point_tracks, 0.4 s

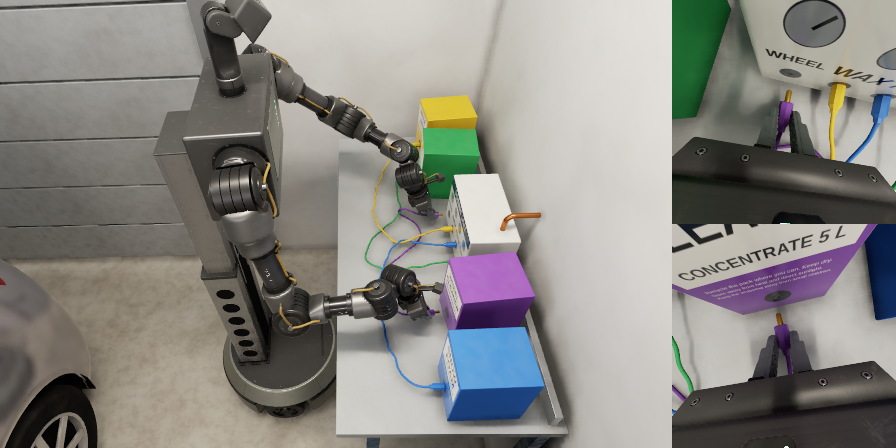R 269 261 1327, 50 54 68, 9 74 -66, 17. L 341 -37 1586, 50 58 65, -1 75 -66, 17. Base. Camera 1234, -4 -66 -75
0: (409.9, 293.3, 1.245)
1: (424.0, 305.5, 1.339)
2: (426.8, 316.5, 1.314)
10: (418.3, 191.6, 1.508)
11: (431.8, 216.5, 1.573)
12: (430.4, 208.9, 1.598)
base: (0.000, 0.000, 0.000)

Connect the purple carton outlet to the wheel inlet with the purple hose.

0: (415.2, 293.9, 1.243)
1: (429.5, 308.6, 1.331)
2: (431.1, 314.5, 1.317)
10: (422.4, 190.7, 1.511)
11: (435.3, 213.9, 1.581)
12: (434.5, 209.7, 1.595)
